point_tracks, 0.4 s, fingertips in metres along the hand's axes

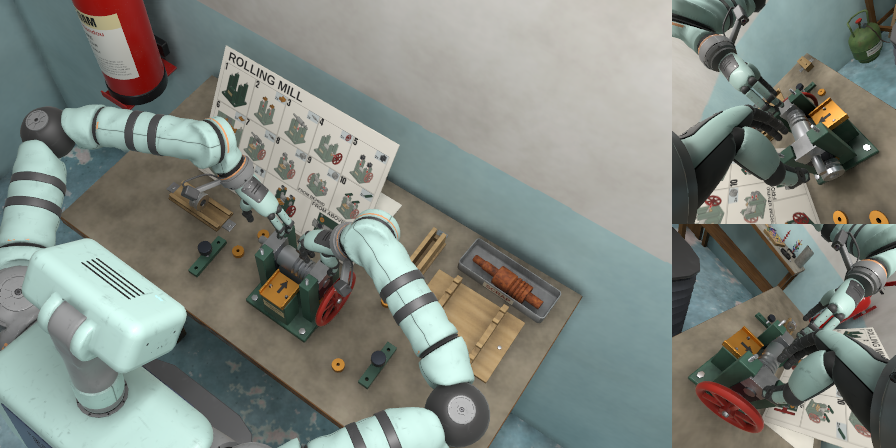R -30 71 1290, 0 51 86, -81 -51 30, 36, tips 13 15 104, 18 64 105, 4 63 105. L -129 2 1322, 1 50 86, -88 -41 25, 53, tips 13 -7 104, 18 -73 105, 4 -73 105. Base. Camera 1335, -1 -51 -86
0: (316.9, 229.1, 1.187)
1: (331.0, 271.2, 1.282)
2: (305.9, 254.6, 1.299)
3 thumb: (0.013, 0.015, 0.104)
4 index: (0.018, 0.064, 0.105)
5 middle: (0.004, 0.063, 0.105)
10: (257.8, 188.4, 1.219)
11: (247.6, 216.0, 1.332)
12: (281.8, 232.4, 1.313)
13 thumb: (0.013, -0.007, 0.104)
14 index: (0.018, -0.073, 0.105)
15 middle: (0.004, -0.073, 0.105)
base: (0.000, 0.000, 0.000)

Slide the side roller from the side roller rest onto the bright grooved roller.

0: (333.7, 236.4, 1.167)
1: (346.6, 278.6, 1.262)
2: (321.1, 261.8, 1.279)
3 thumb: (0.013, 0.014, 0.104)
10: (233.0, 176.3, 1.273)
11: (222.4, 210.7, 1.378)
12: (260.7, 212.4, 1.375)
13 thumb: (0.013, -0.006, 0.104)
14 index: (0.018, -0.073, 0.106)
15 middle: (0.004, -0.072, 0.105)
